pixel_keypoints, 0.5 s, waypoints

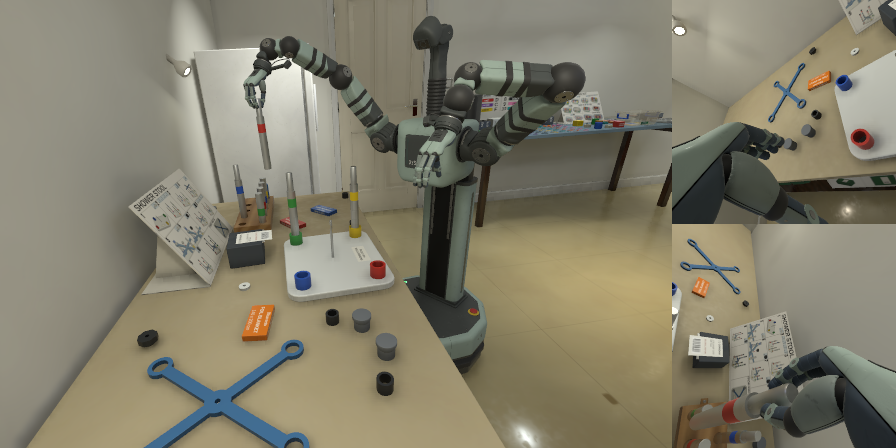R -272 -418 1137, 5 91 41, -60 35 -72, 14, tips 13 26 104, 20 51 105, 5 52 105, -9 36 47. L 231 -115 811, 5 92 40, 72 -31 62, 81, tips 13 10 103, 18 -89 104, 3 -89 105, -11 -90 102. Base. Camera 521, -5 -92 -40

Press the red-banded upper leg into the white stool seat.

R462270399466332402464333405t502514495i499493498m499493497r500500500 L594356500 B500500500
